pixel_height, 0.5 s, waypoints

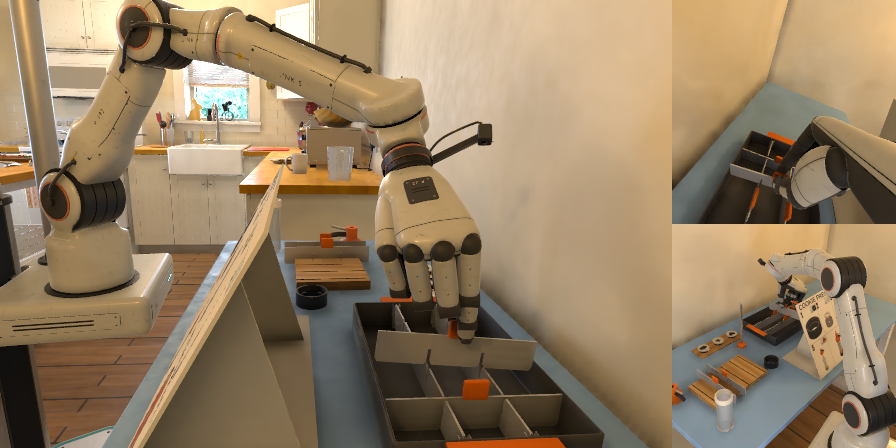R 153 230 453, 23 97 -2, -5 -1 -100, 0, tips 21 55 176, 23 76 178, 9 64 90, -15 60 80, -31 59 72. Camera 332, 1 24 97, 100 -2 0

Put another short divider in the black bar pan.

R460331090500500500500t502517493i503481493m500500500r500500500l501500500
